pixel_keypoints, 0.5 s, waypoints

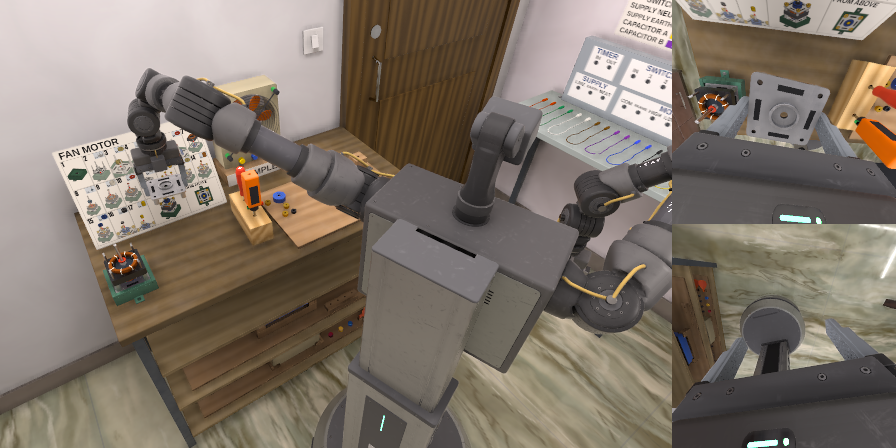R 559 145 1118, -3 74 68, 81 41 -42, 110. L -464 -104 1160, -2 73 68, 89 -29 34, 90. Base. Camera 1762, 2 -74 -67

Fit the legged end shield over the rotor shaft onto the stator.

R728533500 L260464415297508424255530417 B500500500
